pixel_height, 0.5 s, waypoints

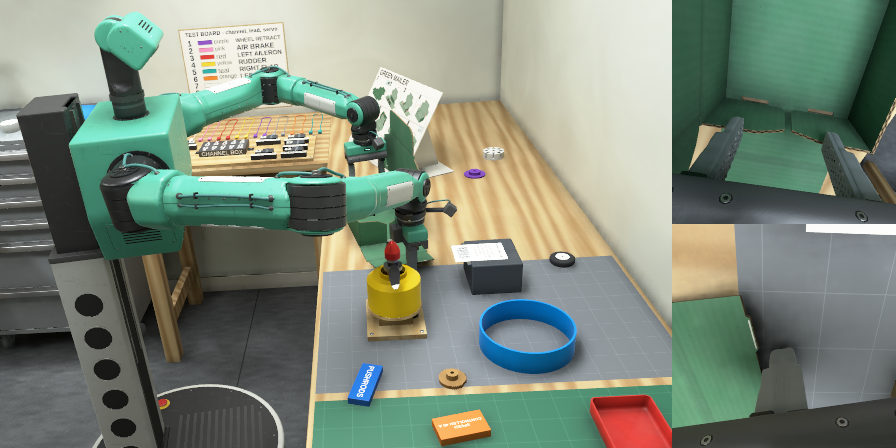R 119 788 1346, 0 100 -1, 19 -1 -98, 0. L 35 728 1737, 1 100 1, -98 1 -21, 71. Base. Camera 809, -3 44 90, 100 7 0

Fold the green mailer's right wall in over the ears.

R410263022500500500500 L366185070499500501502 B500500500
